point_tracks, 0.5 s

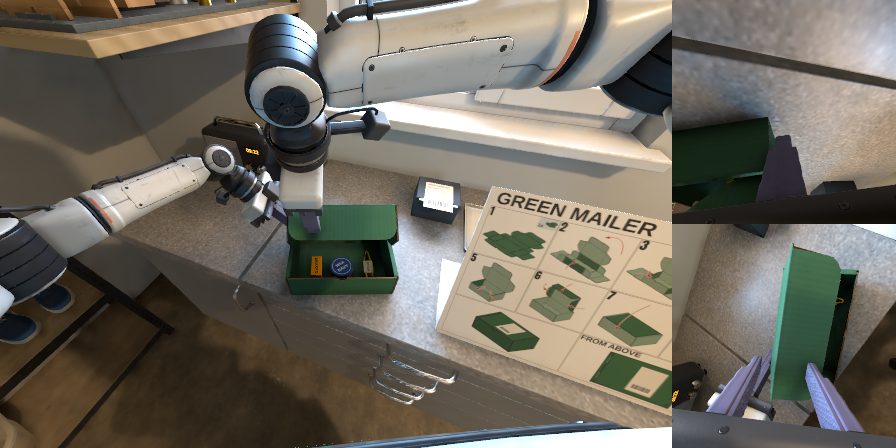R -41 -28 431, 0 36 93, 0 93 -36, 63. L -84 16 620, 62 53 58, 0 -73 68, 0. Base. Head -5 47. Camera 502, 0 -68 -73
0: (305.4, 171.4, 0.319)
1: (313.6, 188.1, 0.446)
2: (312.2, 229.2, 0.417)
10: (267.9, 202.6, 0.551)
11: (303.6, 226.2, 0.627)
12: (303.0, 231.8, 0.614)
base: (0.000, 0.000, 0.000)
head: (-0.082, 0.820)

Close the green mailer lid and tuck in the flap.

0: (308.6, 216.3, 0.352)
1: (315.2, 219.9, 0.479)
2: (314.0, 260.0, 0.450)
10: (267.9, 202.6, 0.551)
11: (303.6, 226.1, 0.628)
12: (303.0, 231.8, 0.614)
